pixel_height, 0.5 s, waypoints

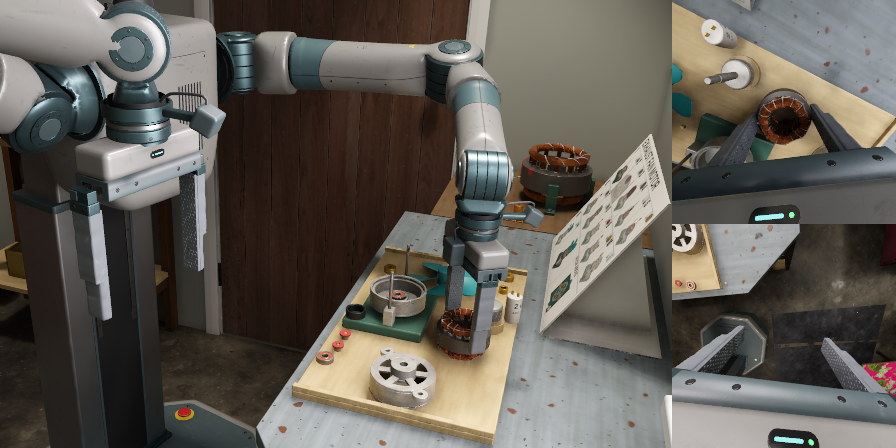R -192 372 701, 0 100 0, -54 0 -84, 128. L 226 587 978, 0 100 1, 26 1 -97, 85. Base. Camera 635, 1 39 92, 100 -4 0

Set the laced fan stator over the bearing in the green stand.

R149280263 L461297100499499500490 B500500500
